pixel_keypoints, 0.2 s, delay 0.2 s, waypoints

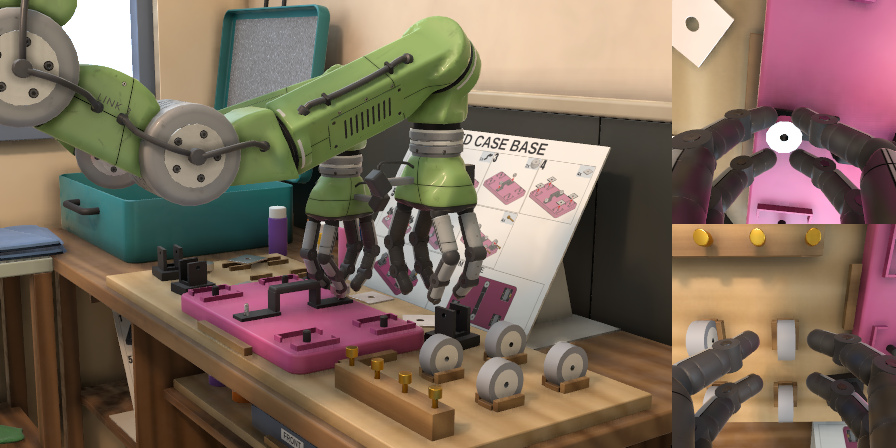R 110 69 1083, -1 98 19, -56 -16 82, 34, tips 18 -25 147, 18 25 147, -18 25 147, -18 -25 146. L 6 78 1335, 0 98 18, -77 11 -63, 10, tips 18 13 146, 18 -13 146, -18 -13 147, -18 12 147. Base. Camera 404, 0 -98 -19

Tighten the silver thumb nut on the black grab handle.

R598433500609595502581581499t500500500i500501500m500500500r500500500 L503456500498583502509580498t500499500i500507500m500508500r500492500 B500500500
